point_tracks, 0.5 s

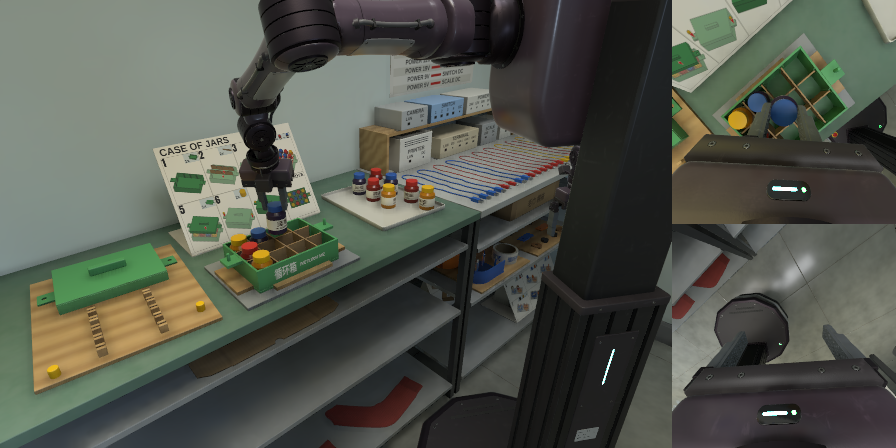R 655 14 1173, 4 90 43, 99 -10 12, 110. L -146 -47 1006, 7 69 72, 99 1 -11, 37. Base. Camera 1349, -4 -90 -43
0: (579.4, 187.5, 1.121)
1: (548.6, 230.3, 1.165)
2: (591.6, 225.6, 1.180)
10: (264.0, 163.5, 0.920)
11: (285.4, 203.4, 1.003)
12: (262.2, 203.2, 1.009)
base: (0.000, 0.000, 0.000)

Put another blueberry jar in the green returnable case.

0: (579.4, 187.5, 1.121)
1: (548.6, 230.3, 1.165)
2: (591.6, 225.6, 1.181)
10: (254.0, 167.0, 0.887)
11: (269.0, 207.9, 0.973)
12: (260.4, 207.7, 0.975)
